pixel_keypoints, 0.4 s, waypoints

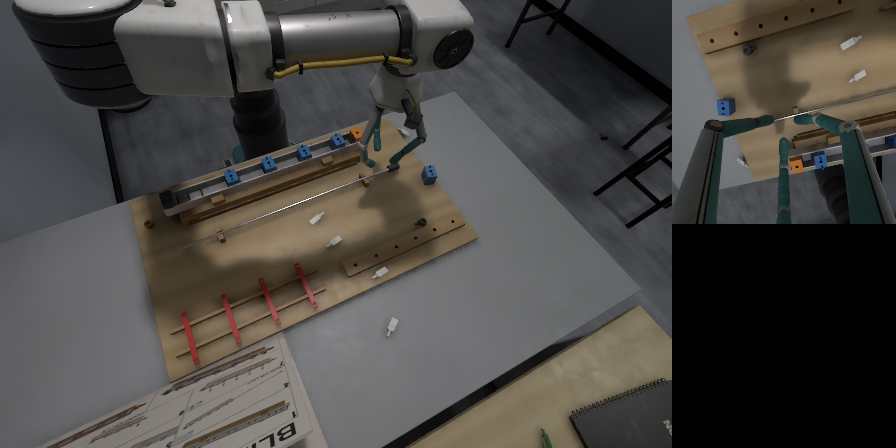R 90 -137 670, -4 49 87, -95 -30 13, 35, tips 0 -24 200, 21 12 199, -21 12 199. Base. Camera 607, 3 -49 -87

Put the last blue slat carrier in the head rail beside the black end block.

R617327529609402524586390525t500500500i500500500m501500500
